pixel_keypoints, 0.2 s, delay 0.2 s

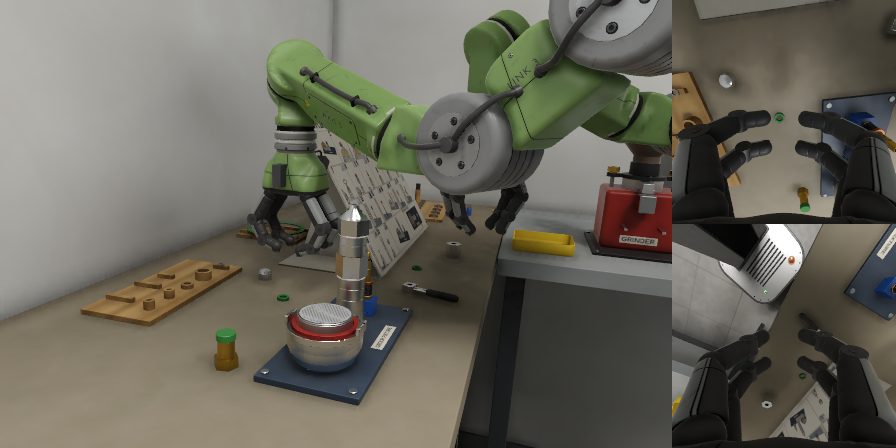R 217 -2 784, -3 97 22, -99 0 -16, 31, tips 18 -23 146, 18 24 147, -18 24 147, -18 -24 147. L -61 42 777, -2 97 23, 88 13 -45, 27, tips 18 21 130, 18 -21 130, -18 -21 130, -18 21 131. Base. Camera 287, 3 -97 -22

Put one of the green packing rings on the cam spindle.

R651376500660496500626496499t500500500i500500500m500500500r500500500 L457444511467566511443559508t500501500i500500500m500501500r500500500 B500500500
